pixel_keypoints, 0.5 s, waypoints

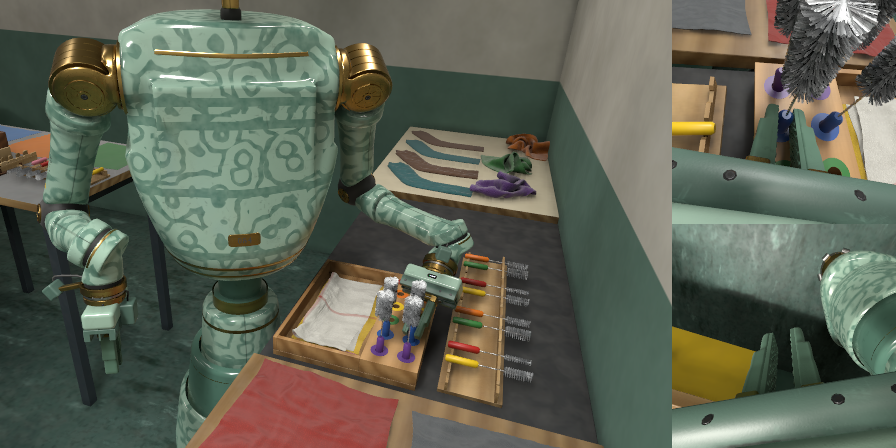R -380 236 856, -3 95 31, -19 -31 93, 15. L 146 200 946, -43 81 -39, -87 -25 43, 13. Base. Camera 646, 5 -90 -43

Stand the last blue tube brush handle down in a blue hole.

L598576501563649505589663497 B500500500
